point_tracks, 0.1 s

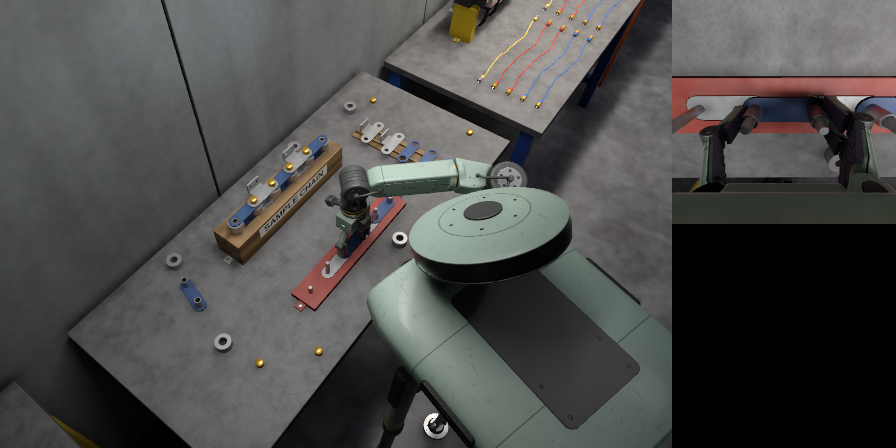R 45 47 1469, 0 58 82, 61 -65 46, 92. Base. Camera 1259, 0 -58 -81
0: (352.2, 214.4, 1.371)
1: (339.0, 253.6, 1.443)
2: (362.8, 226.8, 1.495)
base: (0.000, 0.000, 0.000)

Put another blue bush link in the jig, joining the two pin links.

0: (352.1, 214.7, 1.372)
1: (337.6, 255.3, 1.441)
2: (364.0, 225.6, 1.498)
